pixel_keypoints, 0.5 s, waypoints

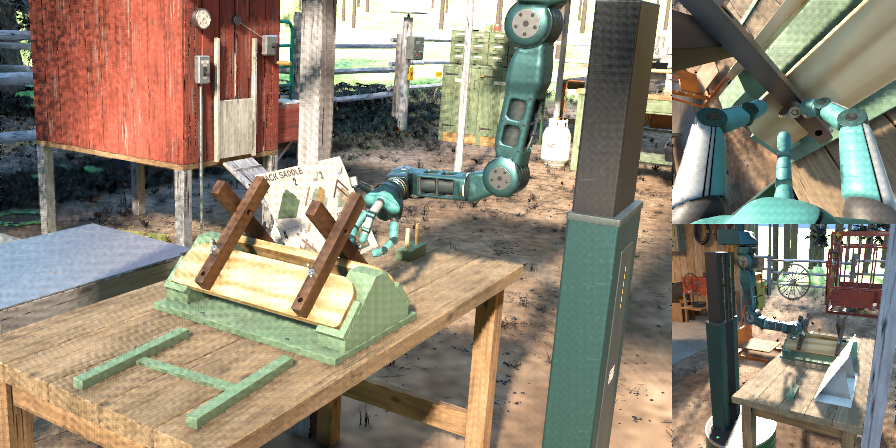R 66 46 1813, -42 81 -40, 10 49 87, 45, tips 0 -31 152, 27 15 152, -27 15 152. Base. Camera 641, 4 -97 -25

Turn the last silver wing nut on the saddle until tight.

R559458496539509494541532498t500500500i502501501m500500499 B500500500
